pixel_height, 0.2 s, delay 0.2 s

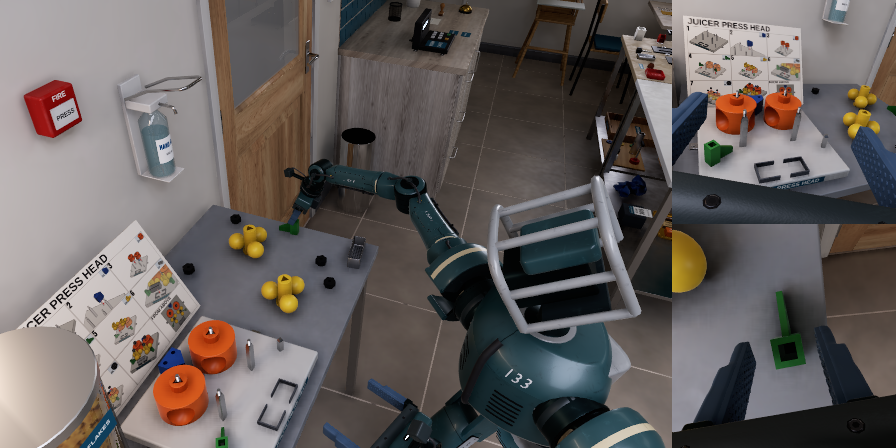R -93 1007 1310, -40 91 10, 21 -1 98, 46. L 63 776 482, -76 7 64, 65 7 76, 110. Base. Camera 1078, 3 62 78, 100 -4 0

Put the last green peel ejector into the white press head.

R293223038501499500500 L352407301 B500500500
